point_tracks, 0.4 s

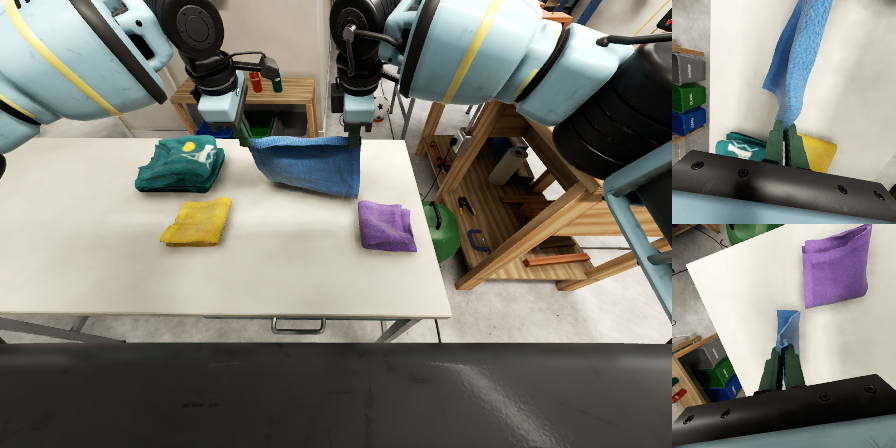R 37 -179 473, 0 40 92, 0 92 -40, 6. L -189 -179 472, 0 39 92, 1 92 -39, 5. Base. Head 0 55. Camera 1302, 0 -57 -82
0: (357.5, 83.4, 0.363)
1: (352.1, 133.8, 0.478)
2: (352.6, 143.3, 0.468)
10: (217.9, 82.8, 0.361)
11: (244.4, 142.5, 0.467)
12: (246.1, 133.3, 0.476)
base: (0.000, 0.000, 0.000)
head: (0.000, 0.959)

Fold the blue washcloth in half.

0: (333.3, 101.7, 0.353)
1: (333.7, 148.0, 0.469)
2: (333.8, 158.6, 0.458)
10: (190.0, 100.4, 0.351)
11: (223.3, 157.5, 0.457)
12: (225.7, 147.3, 0.467)
